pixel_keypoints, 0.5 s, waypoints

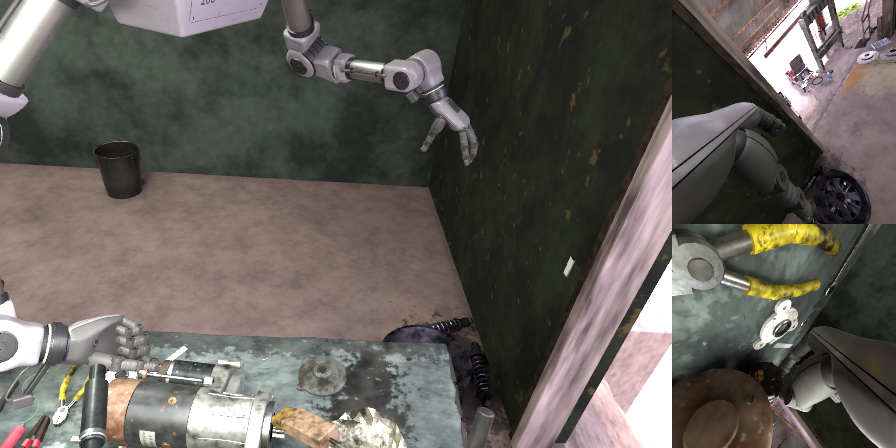R -300 232 801, 96 29 -1, 3 -8 100, 0, tips 15 37 123, 21 56 125, 5 45 63, -12 43 56, -28 40 51. L 283 -181 1244, -7 83 55, -88 -31 35, 96, tips 15 12 123, 26 -105 124, 5 -106 125, -16 -106 122, -40 -102 103. Base. Camera 706, 7 -83 -55

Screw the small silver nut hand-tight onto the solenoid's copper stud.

R249677496316712499321704499t507522491i498476488m500500500r500500500l500500500 L618327500 B500500500
